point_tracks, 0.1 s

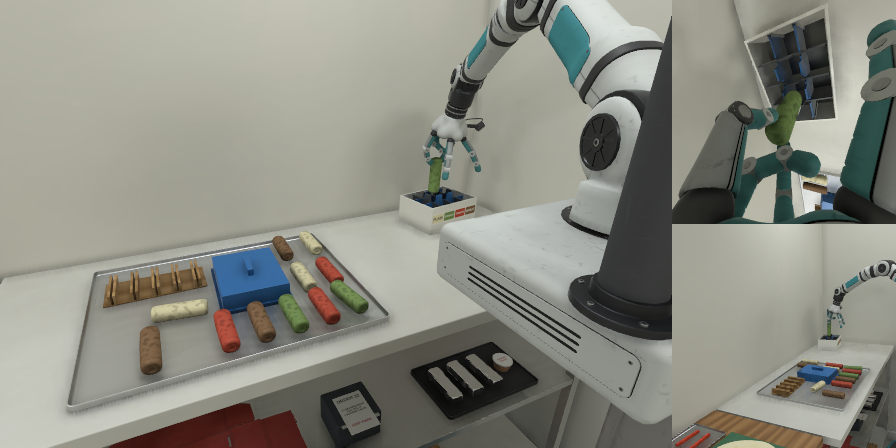R 313 -193 1240, -15 78 61, -64 40 -66, 95, tips 0 -25 147, 111 -36 130, 69 95 129, -14 20 146, 20 6 93. Base. Camera 1375, 0 -92 -39
0: (450.3, 123.4, 1.167)
1: (446.2, 154.4, 1.278)
2: (428.4, 165.5, 1.202)
3: (0.000, -0.025, 0.147)
4: (0.111, -0.036, 0.130)
5: (0.069, 0.095, 0.129)
6: (-0.014, 0.020, 0.146)
7: (0.020, 0.006, 0.093)
base: (0.000, 0.000, 0.000)

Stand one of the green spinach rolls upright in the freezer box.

0: (449.4, 133.2, 1.177)
1: (444.0, 163.6, 1.284)
2: (428.8, 173.8, 1.218)
3: (0.000, -0.021, 0.145)
4: (0.111, -0.037, 0.129)
6: (-0.012, 0.014, 0.144)
